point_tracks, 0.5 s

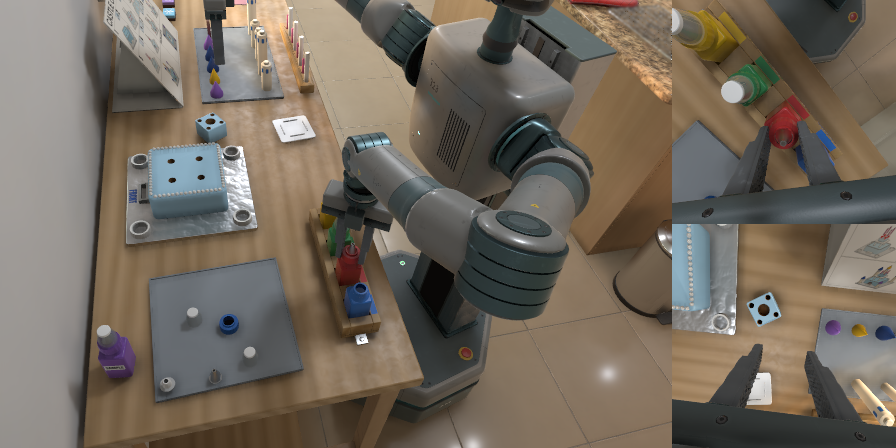R -292 -429 1262, -9 65 75, -20 -75 63, 56. L 31 59 1016, -9 66 75, 95 28 -14, 36. Base. Camera 1767, 9 -65 -75
0: (213.7, 4.2, 1.171)
1: (218.7, 59.6, 1.238)
2: (217.2, 43.1, 1.285)
10: (357.3, 212.1, 0.926)
11: (363.6, 256.4, 1.012)
12: (337.1, 248.4, 1.019)
base: (0.000, 0.000, 0.000)

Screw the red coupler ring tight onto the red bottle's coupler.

0: (213.8, 4.3, 1.171)
1: (218.8, 59.6, 1.238)
2: (217.2, 43.1, 1.286)
10: (357.6, 212.6, 0.926)
11: (351.0, 256.3, 1.010)
12: (350.0, 248.3, 1.024)
